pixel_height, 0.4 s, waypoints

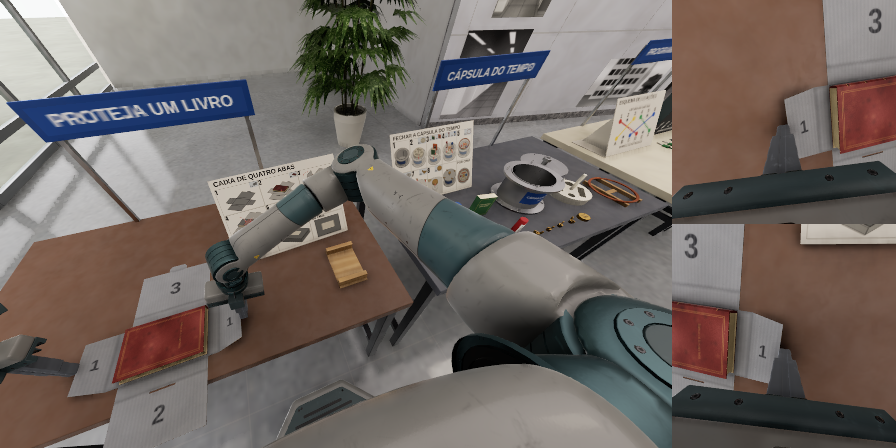R -268 660 249, -15 99 -5, 93 16 33, 0. L -661 659 107, 16 99 5, 93 -17 33, 0. Base. Camera 688, 0 74 67, 100 0 0

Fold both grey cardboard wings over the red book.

R238311041485499541501 L069366040514500459501 B500500500
